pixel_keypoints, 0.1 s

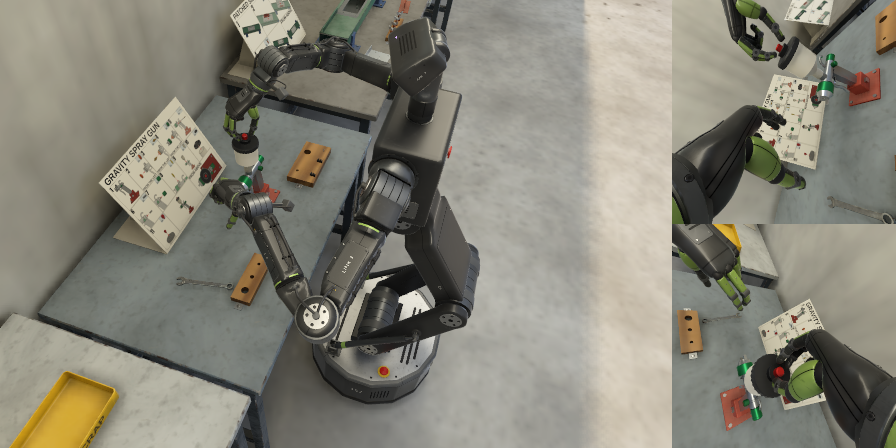R -260 -257 1413, -4 63 78, -89 33 -31, 23, tips 15 28 124, 23 66 125, 6 67 125, -10 40 64, -22 39 57. L -295 -45 1329, -49 44 75, 27 90 -35, 88, tips 16 5 125, 24 -98 126, 6 -98 125, -10 -41 66, -21 -39 60. Base. Camera 2042, 6 -64 -77

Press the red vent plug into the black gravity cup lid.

R405304493419353494401360492t500499500i500500500m500500500r500500502l500500501 L405440500394499501386449499t501499500i500500500m500500500r500500499l500500500 B500500500
